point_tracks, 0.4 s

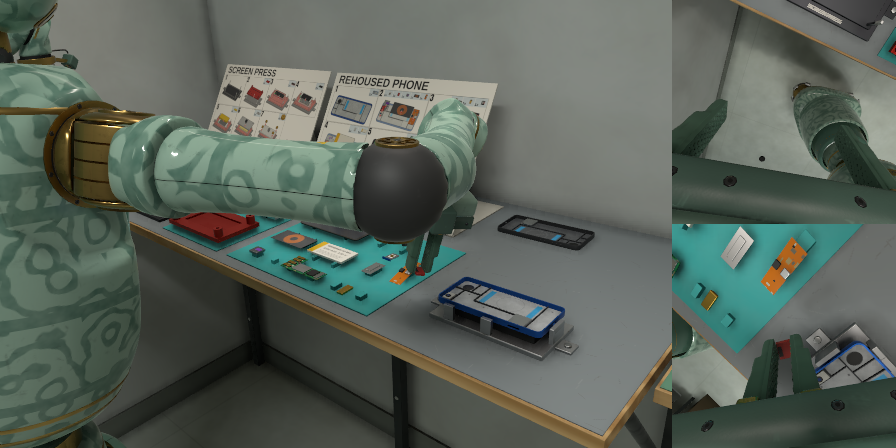R 125 59 887, -14 86 49, 97 1 25, 14. L -581 -188 1217, 7 92 38, 82 16 -55, 110. Base. Camera 463, -7 -92 -38
0: (436.0, 191.3, 0.828)
1: (407.7, 262.0, 0.883)
2: (428.8, 261.9, 0.891)
10: (39.0, 72.7, 1.172)
11: (72.2, 134.5, 1.182)
12: (36.9, 129.5, 1.253)
base: (0.000, 0.000, 0.000)

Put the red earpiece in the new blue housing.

0: (445.7, 190.9, 0.819)
1: (428.3, 262.8, 0.879)
2: (449.6, 266.2, 0.870)
10: (39.0, 72.8, 1.172)
11: (72.2, 134.6, 1.182)
12: (37.0, 129.5, 1.253)
